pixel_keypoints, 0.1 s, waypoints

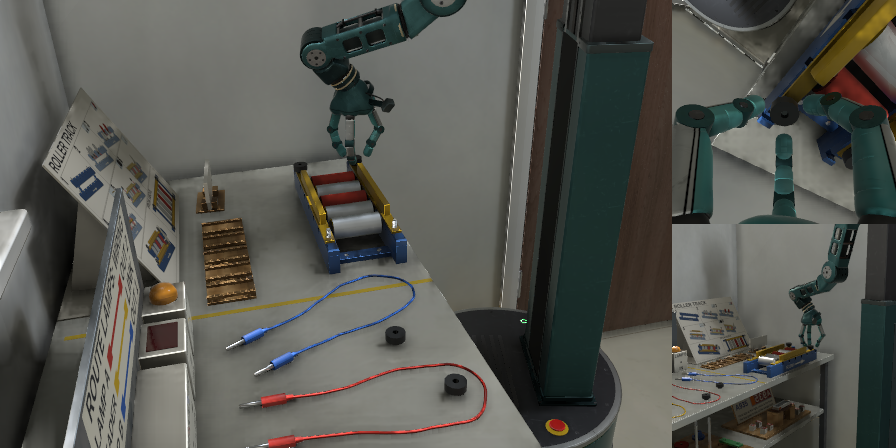R 39 -154 1418, 5 89 46, -93 20 -30, 43, tips 0 -30 152, 26 15 152, -26 15 152. Base. Camera 603, -5 -89 -46

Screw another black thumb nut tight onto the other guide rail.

R515312499525387506509398493t500500500i499499499m501500500 B500500500
